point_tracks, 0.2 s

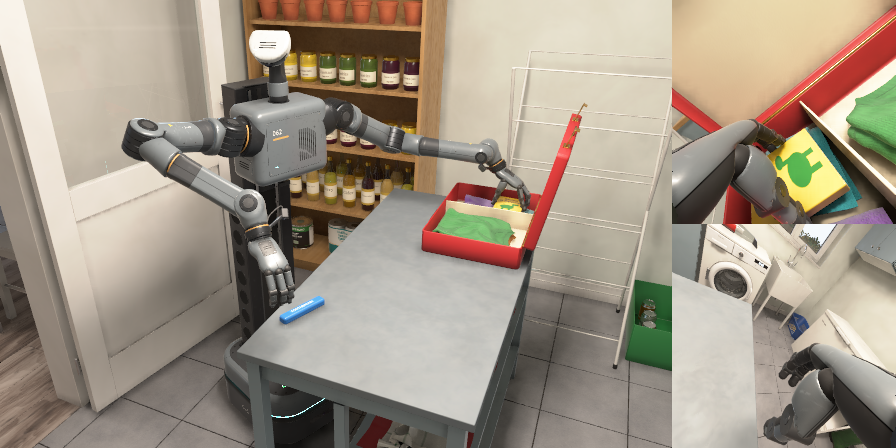R -140 165 1400, 1 90 44, 49 38 -78, 57, tips 17 10 124, 27 83 125, 6 83 125, -16 83 121. L 647 -75 2147, 1 90 43, -90 -17 39, 96, tips 17 10 123, 29 -104 124, 6 -103 125, -18 -104 122. Base. Camera 1748, -2 -90 -44
0: (274.8, 247.3, 1.348)
1: (271.3, 283.4, 1.430)
2: (284.3, 298.1, 1.370)
3: (0.017, 0.010, 0.124)
4: (0.027, 0.083, 0.125)
5: (0.006, 0.083, 0.125)
6: (-0.016, 0.083, 0.121)
10: (512.1, 172.8, 2.095)
11: (492.6, 200.5, 2.170)
12: (524.3, 205.5, 2.124)
13: (0.017, 0.010, 0.123)
14: (0.029, -0.104, 0.124)
15: (0.006, -0.103, 0.125)
16: (-0.018, -0.104, 0.122)
base: (0.000, 0.000, 0.000)

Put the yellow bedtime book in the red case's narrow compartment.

0: (274.6, 247.3, 1.347)
1: (271.2, 283.4, 1.430)
2: (284.2, 298.2, 1.370)
4: (0.027, 0.084, 0.125)
6: (-0.016, 0.084, 0.121)
10: (512.0, 173.8, 2.097)
11: (494.5, 201.8, 2.169)
12: (522.2, 206.2, 2.129)
13: (0.019, -0.015, 0.127)
14: (0.030, -0.096, 0.126)
15: (0.006, -0.096, 0.125)
16: (-0.021, -0.101, 0.123)
